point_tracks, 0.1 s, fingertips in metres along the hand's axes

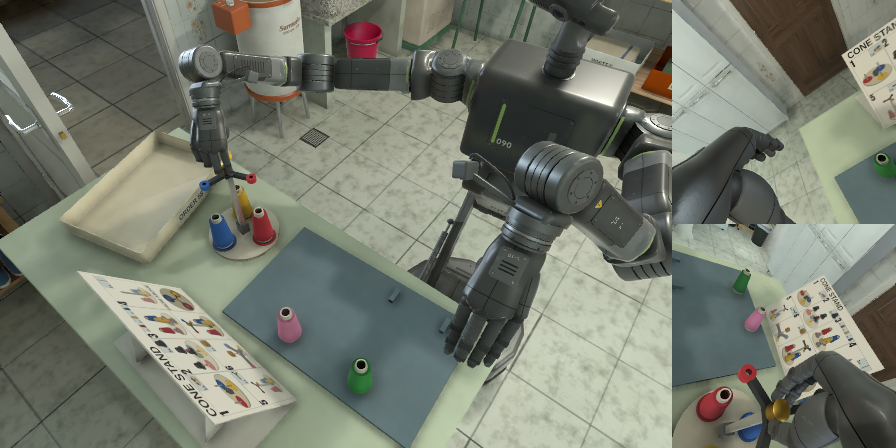R -252 -132 999, 1 62 78, 12 78 -62, 17, tips 14 29 125, 24 60 126, 6 61 125, -10 40 65, -21 39 59. L 189 128 613, 2 62 78, 56 -66 51, 96, tips 15 12 123, 21 -106 124, 4 -106 125, -13 -107 122, -28 -104 102. Camera 941, -1 -62 -78
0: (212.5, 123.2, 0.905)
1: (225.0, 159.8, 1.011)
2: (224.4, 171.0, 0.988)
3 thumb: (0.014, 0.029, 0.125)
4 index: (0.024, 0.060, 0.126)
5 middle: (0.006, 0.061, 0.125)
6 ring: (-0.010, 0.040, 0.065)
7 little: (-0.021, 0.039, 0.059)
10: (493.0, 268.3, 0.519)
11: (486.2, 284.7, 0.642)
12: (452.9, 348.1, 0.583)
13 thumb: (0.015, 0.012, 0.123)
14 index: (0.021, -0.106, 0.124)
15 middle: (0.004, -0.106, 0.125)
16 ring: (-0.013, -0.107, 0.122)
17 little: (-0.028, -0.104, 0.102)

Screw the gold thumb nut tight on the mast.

0: (212.5, 123.3, 0.906)
1: (226.1, 162.3, 1.006)
2: (223.4, 168.6, 0.994)
3 thumb: (0.018, 0.054, 0.116)
4 index: (0.022, 0.046, 0.121)
5 middle: (0.006, 0.050, 0.120)
6 ring: (-0.010, 0.040, 0.062)
7 little: (-0.021, 0.039, 0.056)
10: (493.4, 268.2, 0.519)
11: (486.4, 284.6, 0.642)
12: (453.2, 348.0, 0.583)
